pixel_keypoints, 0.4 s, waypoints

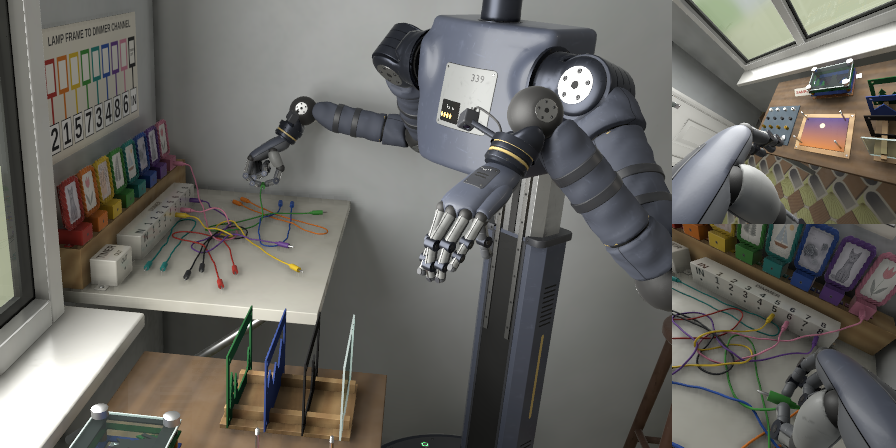R -183 -89 1903, 2 100 2, -100 2 4, 0, tips 18 36 106, 19 57 107, 7 45 63, -10 43 56, -22 42 51. L 166 48 1029, -5 94 34, 79 -17 59, 96, tips 15 12 123, 21 -106 124, 4 -106 125, -13 -107 122, -28 -104 102. Base. Camera 646, 5 -94 -34

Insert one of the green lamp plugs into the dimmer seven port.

R419371497417442494408440502t501509496i502491495m500500500r500500500l501500501 L629425500 B500500500
